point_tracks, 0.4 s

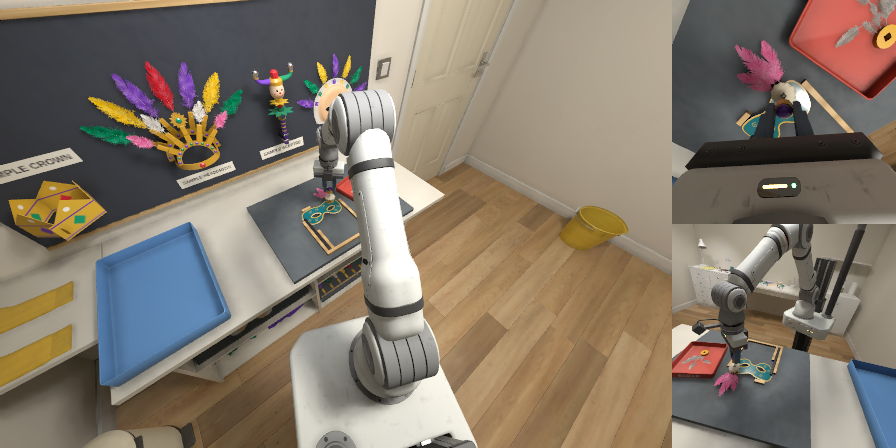R -26 -142 909, 0 64 77, 100 7 -6, 25. Camera 708, 0 -64 -77
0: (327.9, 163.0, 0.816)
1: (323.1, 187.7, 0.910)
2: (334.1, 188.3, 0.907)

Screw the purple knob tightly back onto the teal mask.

0: (328.1, 166.4, 0.833)
1: (324.6, 190.4, 0.926)
2: (332.9, 190.9, 0.924)
